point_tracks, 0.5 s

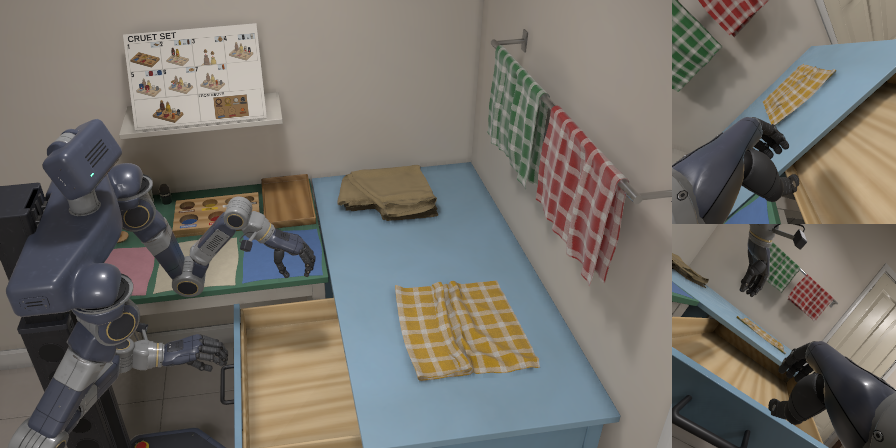R -310 351 1773, 66 54 52, 73 -64 -26, 41, tips 15 19 125, 21 74 125, 4 75 125, -13 75 122, -27 77 109. L -109 134 1903, 19 81 55, -98 13 14, 41, tips 15 -19 124, 21 -74 125, 4 -75 125, -13 -74 122, -27 -77 110. Base. Camera 2117, -4 -82 -57
0: (178.0, 338.4, 1.711)
1: (206.4, 366.6, 1.781)
2: (222.5, 352.8, 1.765)
3: (0.015, 0.019, 0.125)
4: (0.021, 0.074, 0.125)
5: (0.004, 0.075, 0.125)
6: (-0.013, 0.075, 0.122)
7: (-0.027, 0.077, 0.109)
10: (285.7, 236.5, 1.837)
11: (284.9, 272.8, 1.907)
12: (306.2, 270.2, 1.899)
13: (0.015, -0.019, 0.124)
14: (0.021, -0.074, 0.125)
15: (0.004, -0.075, 0.125)
16: (-0.013, -0.074, 0.122)
17: (-0.027, -0.077, 0.110)
base: (0.000, 0.000, 0.000)

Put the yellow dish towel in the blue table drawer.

0: (214.4, 328.6, 1.665)
1: (234.7, 361.0, 1.737)
2: (254.1, 348.4, 1.728)
4: (0.022, 0.074, 0.125)
10: (290.1, 236.8, 1.844)
11: (290.6, 273.0, 1.914)
12: (311.9, 269.7, 1.904)
14: (0.021, -0.075, 0.125)
